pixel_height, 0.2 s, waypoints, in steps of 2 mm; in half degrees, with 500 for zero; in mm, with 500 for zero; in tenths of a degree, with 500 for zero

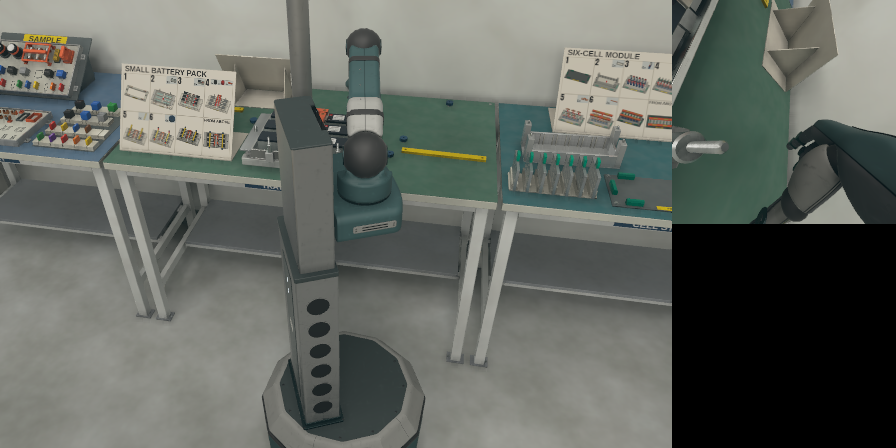R 89 1007 1996, 45 84 30, -57 1 82, 72, tips 16 -12 123, 15 106 124, 6 44 74. Base. Camera 1947, -1 63 78, 100 1 0

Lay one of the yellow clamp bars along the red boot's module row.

R362097470500500500501t500499500i500499500m500500500 B459502429
